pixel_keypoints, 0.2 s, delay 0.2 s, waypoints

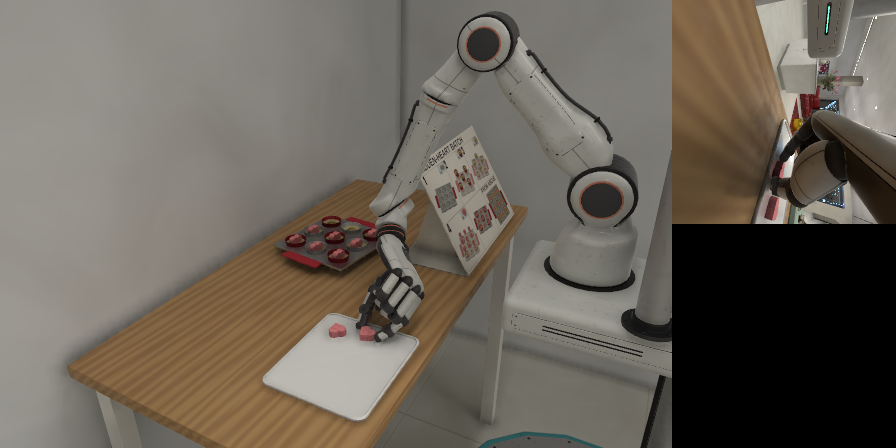R 76 214 1125, -57 80 -17, 63 30 -72, 16, tips 21 40 177, 22 93 179, 9 62 105, -14 57 93, -31 55 85. Base. Camera 1558, -4 -91 -42

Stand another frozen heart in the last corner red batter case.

R562569489526636489532642497t500506499i500495499m500500493r500501494l500501495 B500500500
